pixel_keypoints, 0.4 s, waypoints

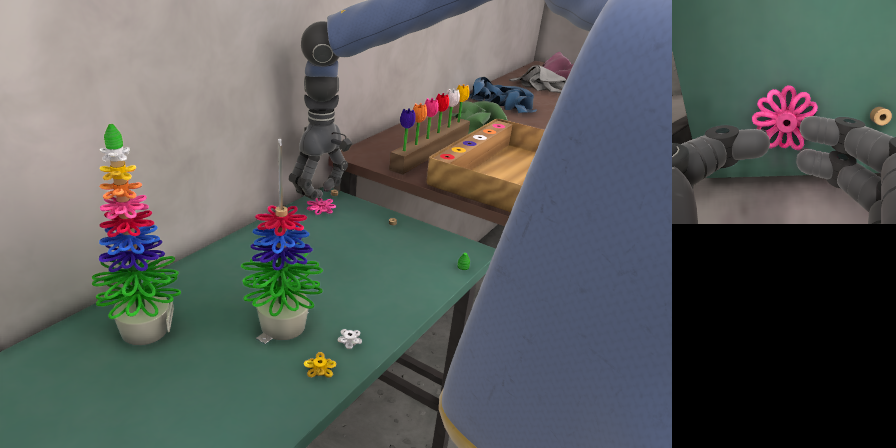R -37 -77 1425, -2 87 48, -69 34 -64, 23, tips 0 -23 159, 15 22 160, -15 22 160. Camera 674, 3 -87 -49

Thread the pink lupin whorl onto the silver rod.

R482398510487463508477469511t500500500i500500500m500499500
